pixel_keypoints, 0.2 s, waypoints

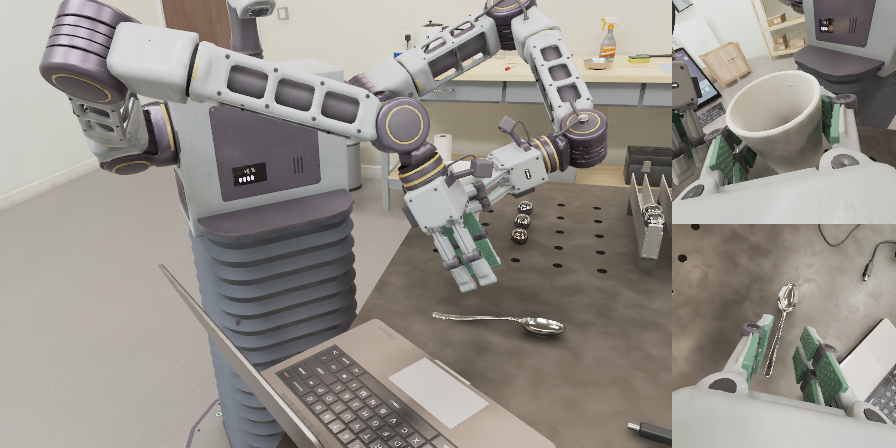R 200 62 777, 51 84 19, -36 41 -84, 38. L 198 -52 928, -92 39 11, -7 -41 91, 77. Camera 1437, -6 -91 -42

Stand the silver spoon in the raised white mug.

R603490519645578517639608518 L682410500609440495621467505
